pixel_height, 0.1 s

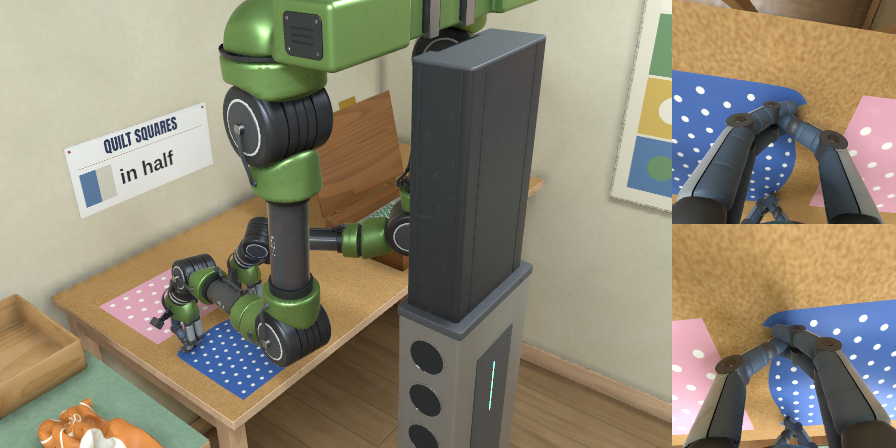R -249 951 1330, 1 100 -2, 76 -2 -65, 0, tips 0 -2 142, 12 -4 144, -12 -3 144. L -372 951 1190, 2 100 -1, -79 2 62, 0, tips 0 -3 141, 12 6 143, -12 6 143. Base. Camera 965, -2 48 88, 100 4 0

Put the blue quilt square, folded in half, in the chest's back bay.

R248306017500500500531t500472504i500529503m500531503 L188344019500500500535t500532505i500464504m500464504 B500500500
